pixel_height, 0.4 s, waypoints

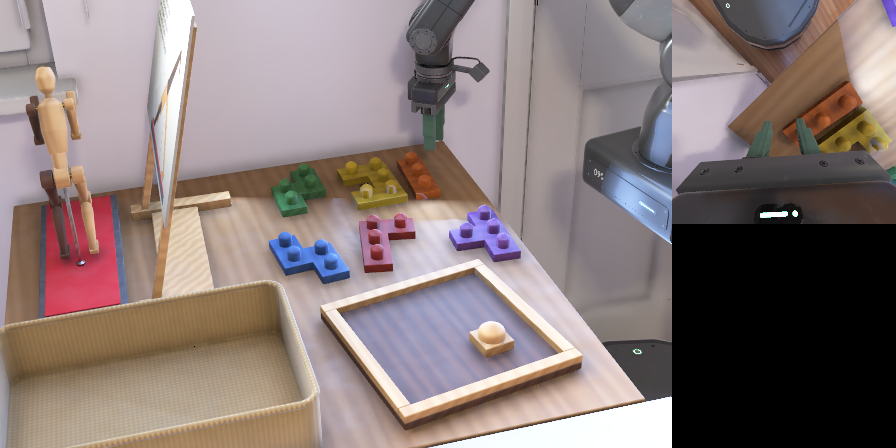R 143 804 1639, 0 100 0, -41 0 -91, 34. Camera 863, -2 51 86, 100 5 0

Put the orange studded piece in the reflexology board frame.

R430135069500501500500
